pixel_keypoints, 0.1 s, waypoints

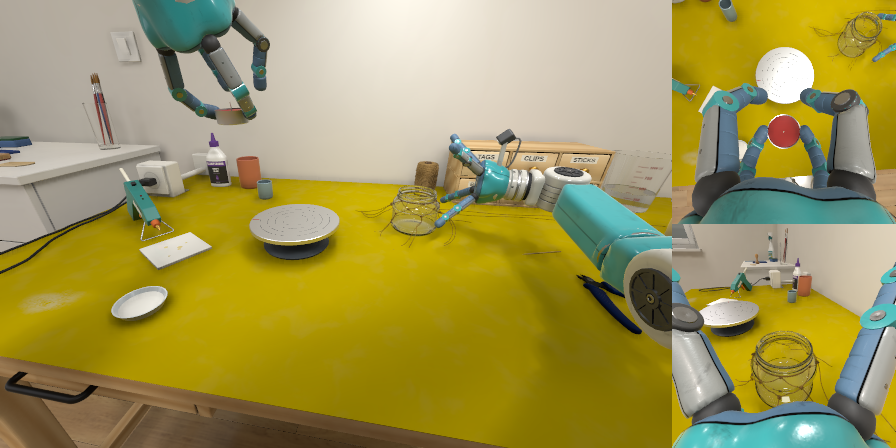R 214 -98 568, -92 -17 35, 28 36 89, 126, tips 0 -105 99, 102 0 102, 0 104 100, -104 0 101. L -121 -156 326, 16 41 90, 81 -57 12, 49, tips 0 31 123, 31 0 123, 0 -32 123, -32 0 123. Camera 282, 0 -90 -43

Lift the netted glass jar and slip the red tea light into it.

R646437521585398521584451517t500501500i503500496m500501498r498500498 L326131503419290497380324503t500500500i500500500m500515496r516500495
